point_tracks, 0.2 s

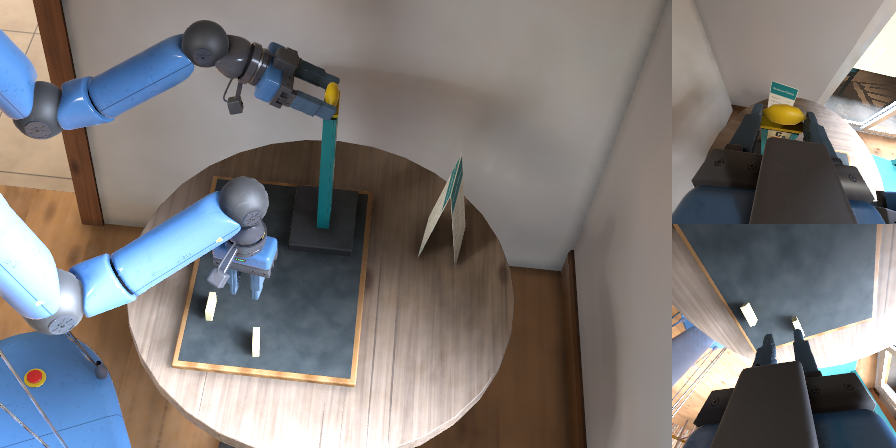R -151 105 1755, -5 62 78, 97 23 -12, 28. L -13 -212 1747, 88 34 32, -7 77 -63, 59. Base. Camera 1577, 5 -63 -78
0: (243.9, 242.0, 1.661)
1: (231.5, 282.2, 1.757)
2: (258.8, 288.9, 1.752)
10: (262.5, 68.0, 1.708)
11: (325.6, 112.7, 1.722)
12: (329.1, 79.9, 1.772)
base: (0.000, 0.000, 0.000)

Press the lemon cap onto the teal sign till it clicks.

0: (243.9, 242.0, 1.661)
1: (231.5, 282.2, 1.757)
2: (258.7, 288.9, 1.752)
10: (262.6, 70.5, 1.713)
11: (325.8, 112.9, 1.729)
12: (328.9, 84.2, 1.773)
